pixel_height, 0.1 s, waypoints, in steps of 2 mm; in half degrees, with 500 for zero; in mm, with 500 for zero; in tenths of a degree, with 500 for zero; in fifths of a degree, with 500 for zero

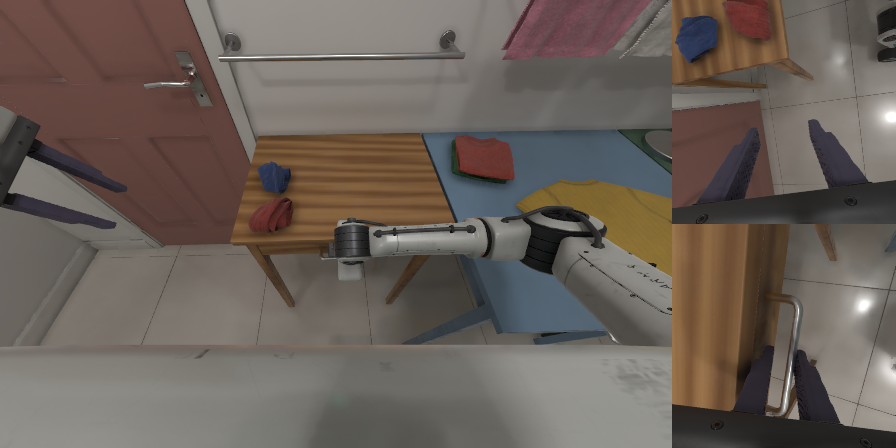R 28 577 280, 0 93 36, 1 36 -93, 25. L -403 312 251, 17 95 26, 3 26 -97, 60. Base. Head 0 56. Camera 1324, 0 83 56, 100 0 0

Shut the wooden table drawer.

R345254377500500500499 L109204506500500500500 B500500500 E500499
